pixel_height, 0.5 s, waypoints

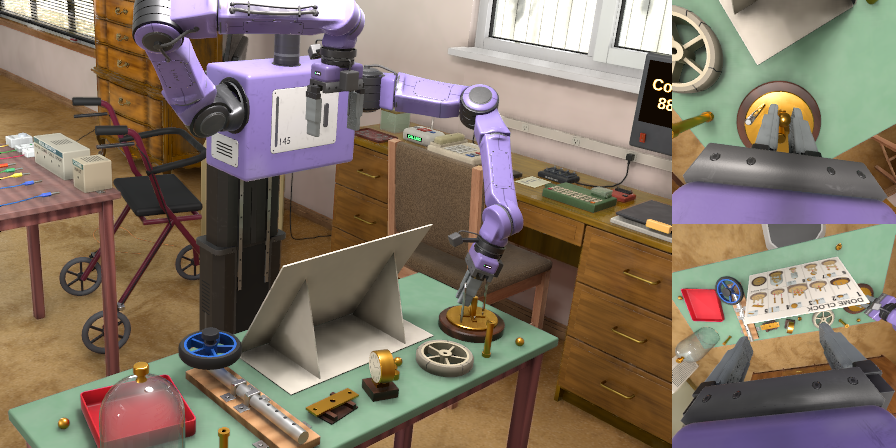R 19 376 1537, 0 100 0, 75 0 66, 94. L 350 808 1701, -31 95 0, -2 0 100, 19. Base. Camera 884, 2 35 94, 100 -6 0

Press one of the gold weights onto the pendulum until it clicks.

R333125508 L462305055500501500481 B500500500
